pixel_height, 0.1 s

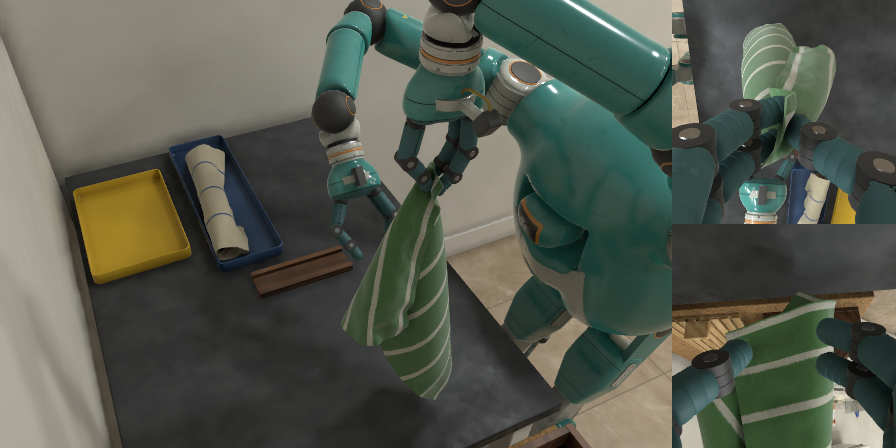R 61 723 735, 27 71 -65, 92 0 39, 38, tips 0 -28 145, 12 27 147, -12 27 147. L 112 443 564, 0 100 0, -91 0 -42, 0, tips 0 7 146, 12 -4 147, -12 -4 148. Base. Camera 932, 0 67 74, 100 0 0

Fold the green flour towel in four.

R371246208500500500501t500500500i500500500m500500500 L431177489t500489495i500508496m500511495 B500500500
